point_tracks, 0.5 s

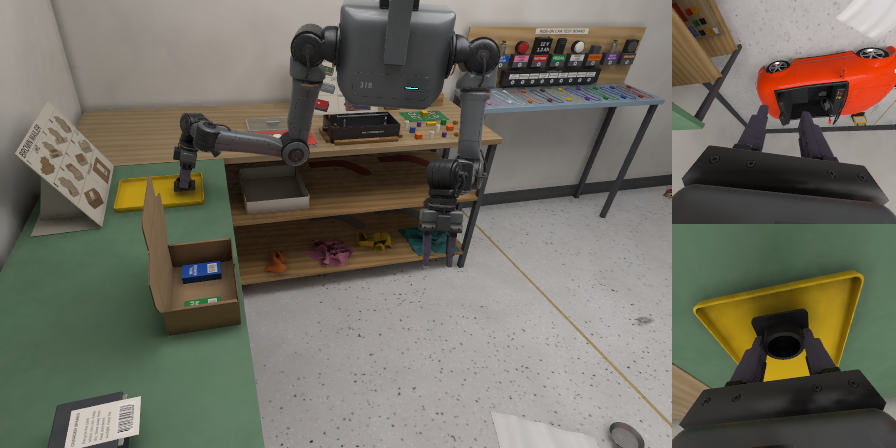R -526 -152 1532, -31 82 48, 27 56 -78, 51. L 244 89 1066, -5 99 12, 100 6 -5, 44. Base. Camera 1632, 5 -82 -56
0: (188.3, 147.8, 1.475)
1: (182.9, 174.3, 1.560)
2: (183.0, 184.2, 1.504)
10: (440.4, 210.3, 1.052)
11: (449.9, 260.7, 1.065)
12: (423.1, 259.1, 1.068)
base: (0.000, 0.000, 0.000)

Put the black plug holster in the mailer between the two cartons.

0: (193.0, 149.0, 1.394)
1: (185.3, 177.2, 1.473)
2: (185.4, 186.5, 1.423)
10: (440.4, 210.3, 1.052)
11: (450.0, 260.7, 1.065)
12: (423.2, 259.1, 1.068)
